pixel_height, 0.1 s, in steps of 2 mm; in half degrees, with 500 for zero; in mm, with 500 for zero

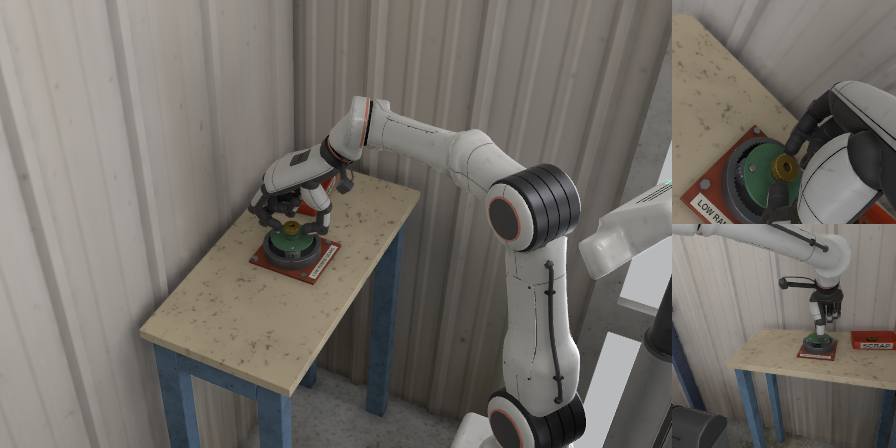R -60 1078 1246, 1 100 1, -98 0 22, 21, tips 24 37 154, 24 97 156, 9 62 105, -14 57 94, -30 56 84. Camera 1880, 1 65 76, 100 -2 0

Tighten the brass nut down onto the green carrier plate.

R290231400499464500501t500499500i499500500m500500500r500500500l500501499
